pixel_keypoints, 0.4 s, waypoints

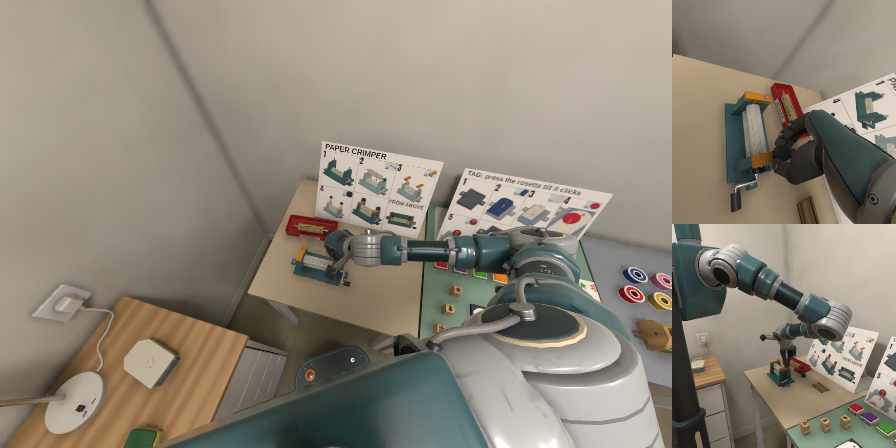R 1 104 732, 0 54 84, -61 -67 43, 19, tips 15 29 124, 24 61 125, 6 65 125, -10 43 56, -22 42 51. Base. Head -17 57. Camera 779, 0 -54 -84

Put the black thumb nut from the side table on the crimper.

R498518502498549506500540500t502513496i499494498m500493498r500499500l501500500 B500500500
